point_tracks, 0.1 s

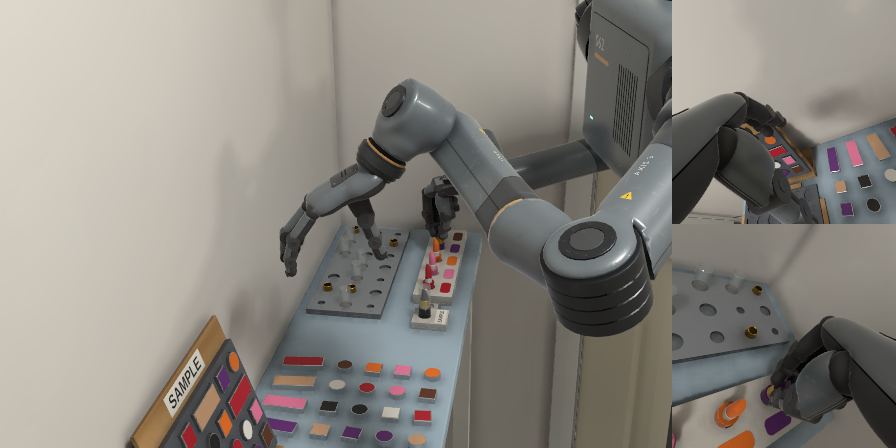R 202 14 1799, 3 90 43, -45 -37 81, 3, tips 16 36 123, 24 54 124, 6 57 125, -14 43 56. L 0 40 1219, 4 91 42, 100 -6 4, 96, tips 17 13 122, 29 -106 123, 6 -107 125, -18 -107 121. Base. Camera 821, -4 -91 -42
0: (439.0, 173.2, 1.747)
1: (441.1, 232.1, 1.789)
2: (434.7, 227.7, 1.808)
3: (0.016, 0.036, 0.123)
4: (0.024, 0.054, 0.124)
5: (0.006, 0.057, 0.125)
6: (-0.014, 0.043, 0.056)
10: (330.9, 168.8, 1.168)
11: (378.2, 250.1, 1.221)
12: (291.1, 255.6, 1.217)
13: (0.017, 0.013, 0.122)
14: (0.029, -0.106, 0.123)
15: (0.006, -0.107, 0.125)
16: (-0.018, -0.107, 0.121)
base: (0.000, 0.000, 0.000)

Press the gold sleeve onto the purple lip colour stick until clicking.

0: (439.0, 174.8, 1.751)
1: (441.9, 233.9, 1.791)
2: (435.4, 229.6, 1.810)
3: (0.016, 0.035, 0.123)
4: (0.024, 0.055, 0.124)
5: (0.006, 0.058, 0.125)
6: (-0.013, 0.043, 0.056)
10: (328.6, 168.2, 1.171)
11: (376.1, 249.3, 1.224)
12: (289.2, 254.9, 1.220)
